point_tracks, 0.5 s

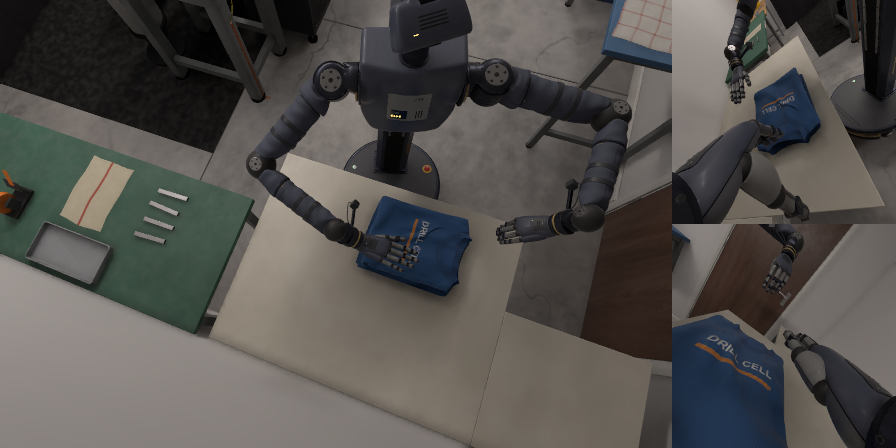R 179 94 1274, 47 37 80, 81 17 -56, 30, tips 55 104 74, 26 144 96, 4 154 102, -17 145 97, -40 123 86. L 564 23 1169, 16 29 94, 98 4 -18, 96, tips 15 12 123, 21 -106 124, 4 -106 125, -13 -107 122, -28 -104 102. Base. Camera 2196, -8 -26 -96
0: (374.7, 239.0, 1.178)
1: (382.1, 249.5, 1.288)
2: (395.4, 252.7, 1.260)
3: (0.055, 0.104, 0.074)
4: (0.026, 0.144, 0.096)
5: (0.004, 0.154, 0.102)
6: (-0.017, 0.145, 0.097)
7: (-0.040, 0.123, 0.086)
10: (532.1, 218.6, 1.055)
11: (539.5, 231.4, 1.158)
12: (499.1, 229.6, 1.179)
13: (0.015, 0.012, 0.123)
14: (0.021, -0.106, 0.124)
15: (0.004, -0.106, 0.125)
16: (-0.013, -0.107, 0.122)
17: (-0.028, -0.104, 0.102)
base: (0.000, 0.000, 0.000)

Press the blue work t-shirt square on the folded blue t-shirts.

0: (370.9, 240.9, 1.196)
1: (380.0, 251.6, 1.304)
2: (392.8, 254.5, 1.275)
3: (0.055, 0.104, 0.075)
5: (0.004, 0.154, 0.103)
6: (-0.018, 0.144, 0.098)
13: (0.015, 0.013, 0.124)
17: (-0.028, -0.104, 0.103)
